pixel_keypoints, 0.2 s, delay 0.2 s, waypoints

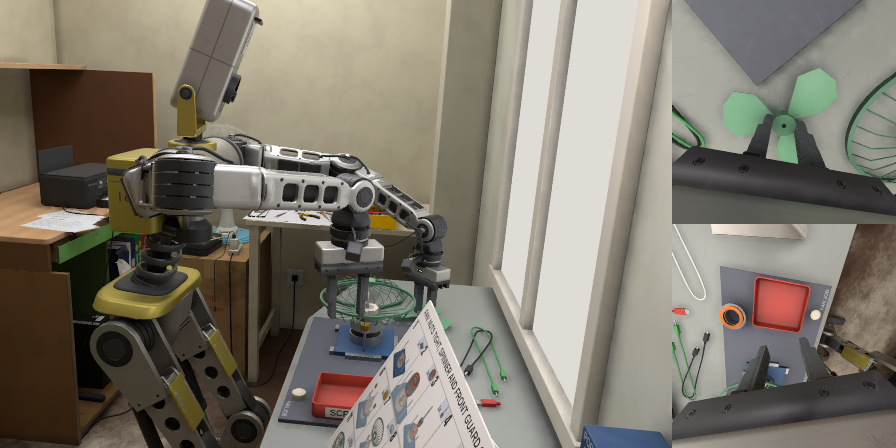R 18 150 1046, -4 97 25, -96 3 -28, 42. L 216 212 1459, -4 97 25, -56 -23 80, 31. Base. Camera 579, 4 -97 -25

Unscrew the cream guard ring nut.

R512528500526624501492627500 L590556499577619503595632495 B500500500
